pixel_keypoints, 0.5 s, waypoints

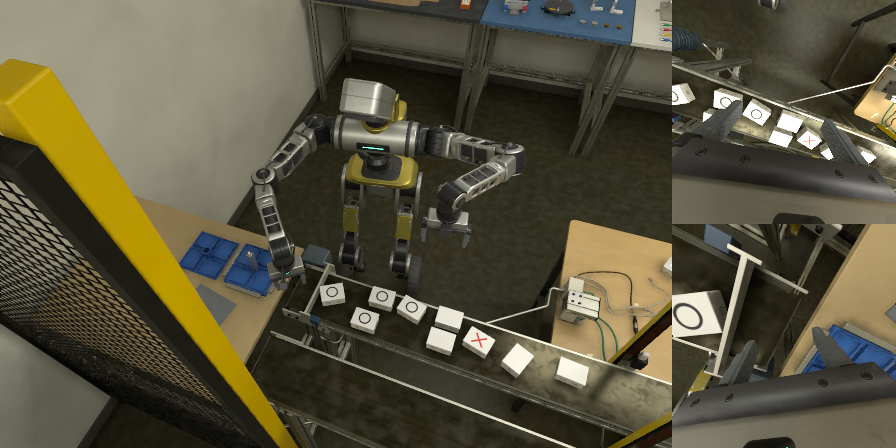R -153 200 1597, 8 60 80, -96 25 -10, 76. L 325 49 1431, 8 60 80, 97 14 -20, 110. Base. Camera 1456, -8 -60 -80

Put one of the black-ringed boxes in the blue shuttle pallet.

R449560499468581500441593499 L611486500629527500585518500 B500500634
